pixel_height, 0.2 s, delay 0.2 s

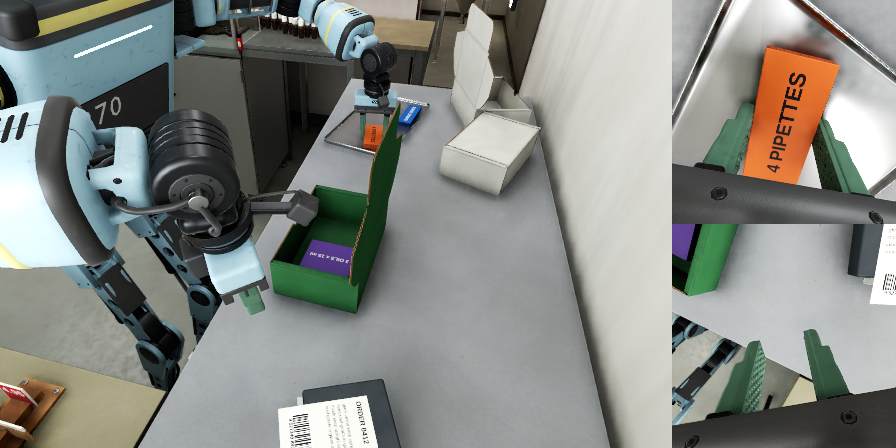R -102 398 337, 7 98 18, 39 14 -91, 34. L 110 582 1062, 0 100 0, -99 0 11, 49. Base. Camera 600, 1 65 76, 100 -1 0

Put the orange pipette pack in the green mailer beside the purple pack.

L373126041500500500498 B500500500
